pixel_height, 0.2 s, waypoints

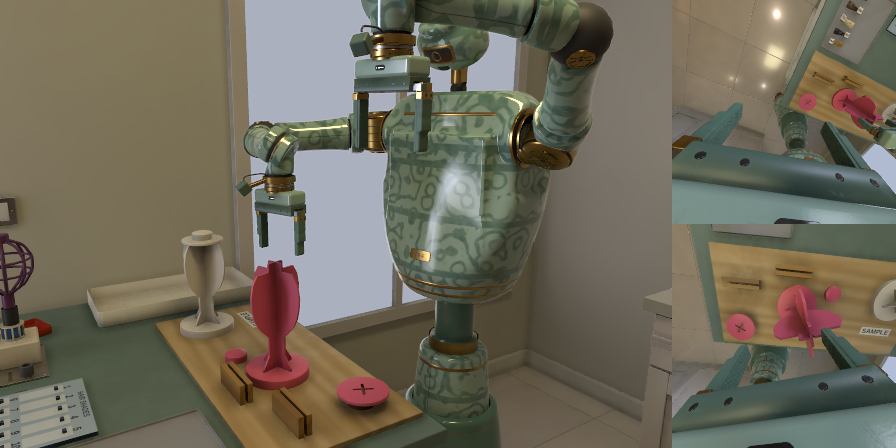R -120 291 1135, 0 100 0, -76 0 65, 99. L 81 51 826, -1 100 -1, -66 0 75, 110. Base. Camera 628, 0 21 98, 100 0 0

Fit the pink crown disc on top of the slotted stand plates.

R295237360501500499511 L389141577 B500500500
